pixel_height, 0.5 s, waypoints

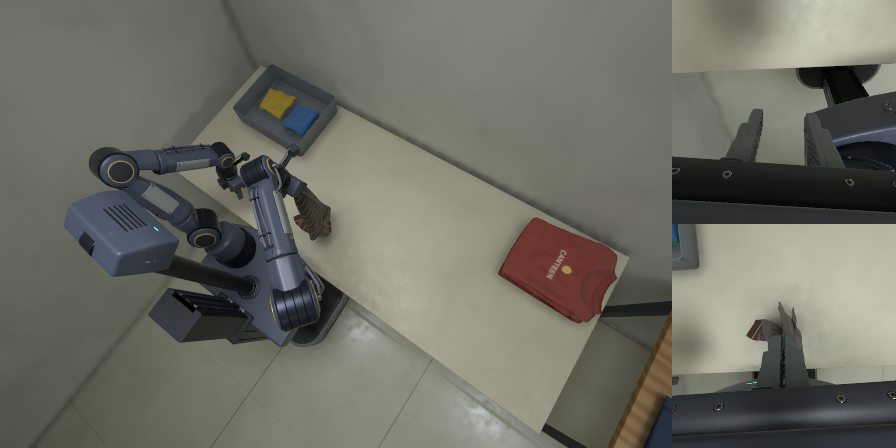R -221 843 401, 19 94 28, 83 1 -56, 2. L -542 1089 502, -18 97 -19, 72 0 -70, 40. Base. Camera 1341, -12 94 31, 99 13 0

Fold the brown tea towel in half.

R298184498500500500499 L235192253500500500500 B477430500
